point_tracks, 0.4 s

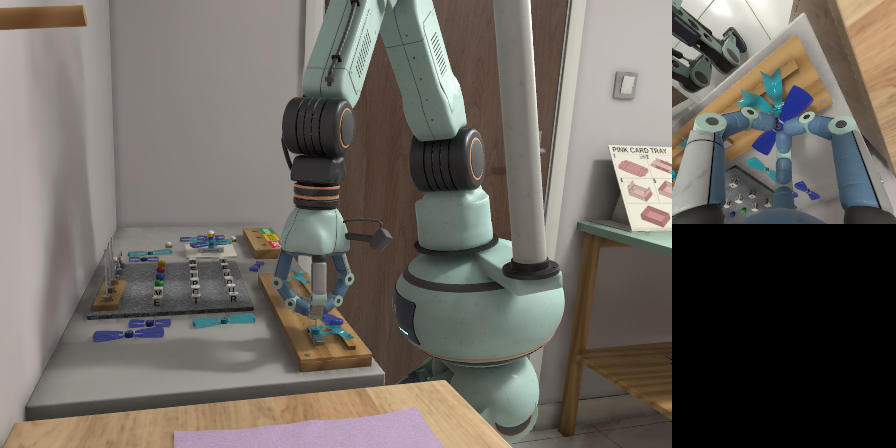R -33 123 737, -4 98 18, -76 9 -65, 7, tips 0 -19 133, 7 4 133, -7 4 133. Base. Camera 314, 4 -98 -19
0: (314.3, 227.2, 0.715)
1: (318.7, 312.2, 0.746)
2: (303.0, 316.2, 0.729)
3: (0.000, -0.019, 0.133)
4: (0.007, 0.004, 0.133)
5: (-0.007, 0.004, 0.133)
base: (0.000, 0.000, 0.000)

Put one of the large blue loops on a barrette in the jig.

0: (313.9, 239.4, 0.719)
1: (316.3, 324.2, 0.747)
2: (304.7, 327.3, 0.734)
3: (0.000, -0.017, 0.132)
4: (0.005, 0.003, 0.132)
5: (-0.005, 0.002, 0.132)
